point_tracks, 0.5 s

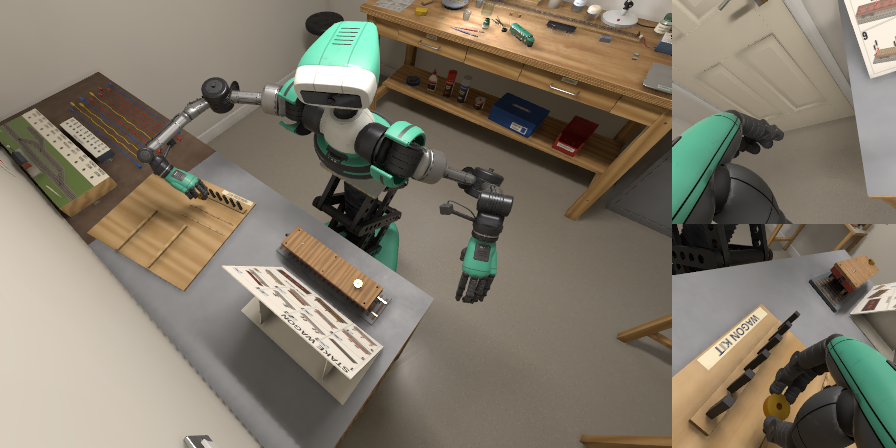R -517 -110 1198, 11 56 82, 94 20 -26, 18, tips 16 30 124, 24 63 125, 6 63 125, -10 40 59, -21 40 54. L 336 141 839, 6 54 84, 25 -82 51, 96, tips 15 12 123, 21 -106 124, 4 -106 125, -13 -107 122, -28 -104 102. Base. Camera 1826, -5 -55 -84
0: (183.2, 172.1, 1.099)
1: (194.9, 193.1, 1.203)
2: (203.2, 194.9, 1.193)
3: (0.016, 0.030, 0.124)
4: (0.024, 0.063, 0.125)
5: (0.006, 0.063, 0.125)
6: (-0.010, 0.040, 0.059)
7: (-0.021, 0.040, 0.054)
10: (475.4, 255.4, 0.738)
11: (461.9, 256.9, 0.869)
12: (460.0, 296.5, 0.809)
13: (0.015, 0.012, 0.123)
14: (0.021, -0.106, 0.124)
15: (0.004, -0.106, 0.125)
16: (-0.013, -0.107, 0.122)
17: (-0.028, -0.104, 0.102)
base: (0.000, 0.000, 0.000)

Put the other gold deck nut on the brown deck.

0: (198.9, 183.1, 1.019)
1: (211.8, 205.5, 1.119)
2: (218.2, 203.4, 1.121)
3: (0.016, 0.044, 0.120)
4: (0.022, 0.056, 0.123)
5: (0.006, 0.056, 0.123)
6: (-0.010, 0.041, 0.057)
7: (-0.022, 0.041, 0.051)
10: (475.4, 255.7, 0.738)
11: (461.9, 257.1, 0.869)
12: (460.0, 296.7, 0.809)
